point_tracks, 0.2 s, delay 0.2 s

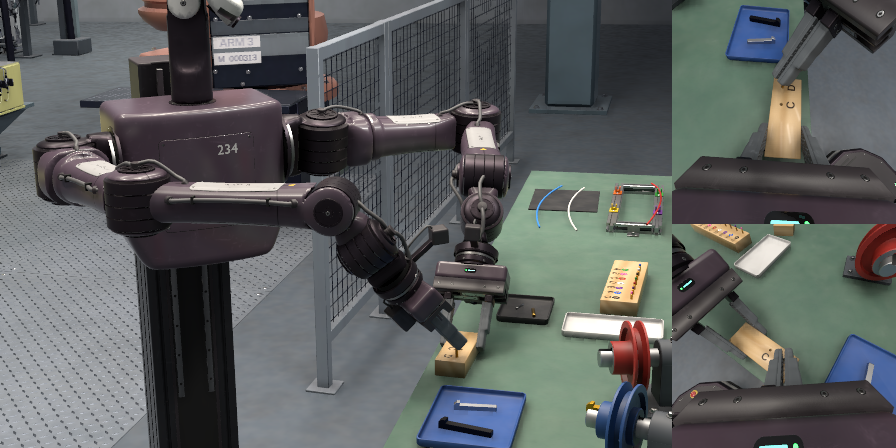R 174 167 1633, 63 64 43, 36 25 -90, 3. L 194 178 1711, -19 90 -39, -95 -6 31, 44. Camera 1526, -3 -96 -28
0: (404.5, 286.9, 1.581)
1: (450.9, 335.0, 1.643)
2: (458.1, 340.2, 1.623)
10: (473.0, 267.6, 1.758)
11: (441.3, 337.6, 1.722)
12: (482.8, 341.7, 1.701)

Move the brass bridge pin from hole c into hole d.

0: (403.3, 290.5, 1.593)
1: (452.1, 341.0, 1.646)
2: (457.0, 346.1, 1.627)
10: (472.6, 270.1, 1.759)
11: (444.1, 340.9, 1.723)
12: (479.1, 344.5, 1.706)
